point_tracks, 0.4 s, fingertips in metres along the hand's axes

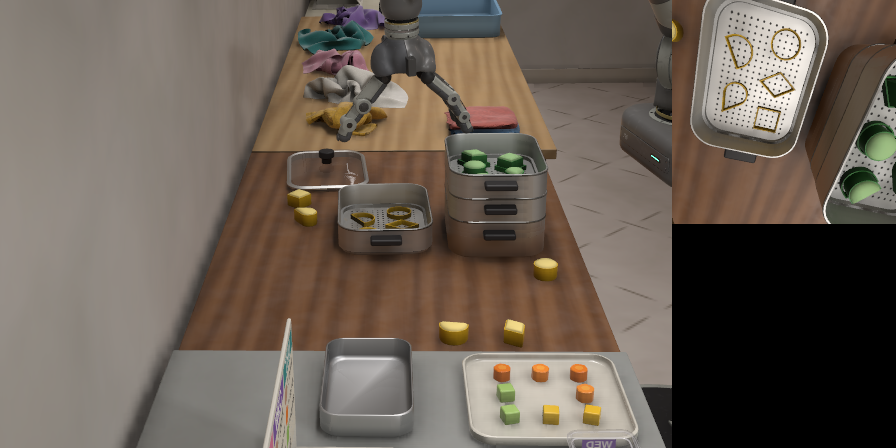R 124 -171 1919, 5 89 45, 98 -14 16, 152, tips 0 -111 164, 30 107 167, 0 107 167, -30 107 167. Base. Camera 788, -2 -92 -39
0: (401.7, 64.5, 1.865)
1: (357.0, 134.1, 1.905)
2: (449.2, 122.3, 1.932)
3 thumb: (0.000, -0.111, 0.164)
4 index: (0.030, 0.107, 0.167)
5 middle: (0.000, 0.107, 0.167)
6 ring: (-0.030, 0.107, 0.167)
base: (0.000, 0.000, 0.000)

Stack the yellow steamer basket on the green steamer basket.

0: (379.7, 100.1, 1.904)
1: (333.5, 164.2, 1.953)
2: (427.3, 162.2, 1.949)
3 thumb: (0.000, -0.107, 0.167)
4 index: (0.030, 0.107, 0.168)
5 middle: (0.000, 0.106, 0.167)
6 ring: (-0.030, 0.107, 0.168)
